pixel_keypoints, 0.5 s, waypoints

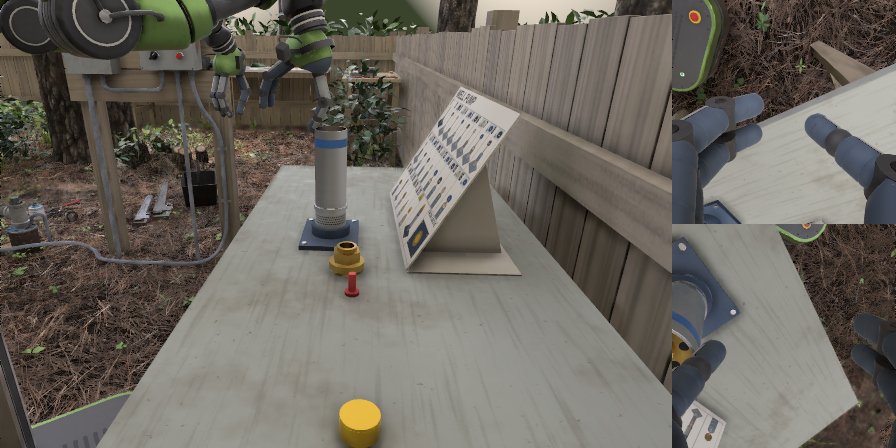R -84 -210 876, -31 81 49, -83 -48 27, 89, tips 0 -51 146, 12 56 147, -12 56 147. L -266 -295 1203, -1 93 37, 57 -30 76, 29, tips 0 24 145, 12 -23 147, -12 -23 146. Base. Camera 365, 1 -93 -37

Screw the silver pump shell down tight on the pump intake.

R499238513506352512454313514t500490499i500501500m500500501 L393255500405327502389330497t500501500i500499500m500499500 B500500500
